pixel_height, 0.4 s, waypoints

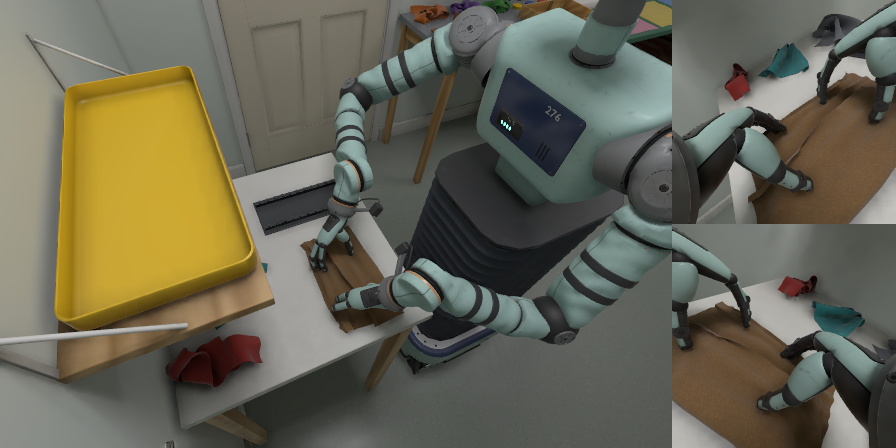R 23 691 408, 27 92 -28, -85 9 -53, 65, tips 13 3 105, 18 76 106, 5 85 104. L 67 691 312, -4 93 38, 96 -8 28, 74, tips 12 1 105, 18 -81 106, 5 -89 105. Base. Camera 709, 2 80 59, 100 -3 0

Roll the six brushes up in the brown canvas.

R336258019506501490512t500491499i500507500m498498501 L356296020504500489502t500504500i500497500m498508501 B500500500
